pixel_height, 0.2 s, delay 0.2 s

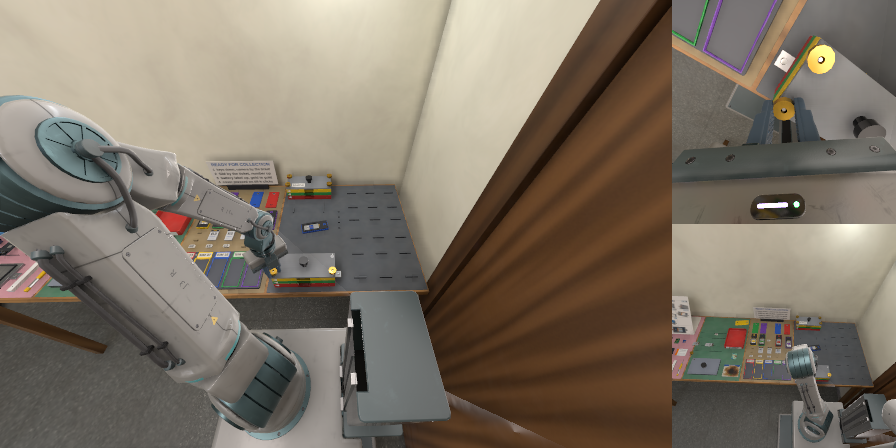R -198 622 370, 0 100 0, 78 0 63, 22. Base. Head -91 47. Camera 704, 0 74 68, 100 0 0

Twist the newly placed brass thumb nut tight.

R272270081500604500494 E500500
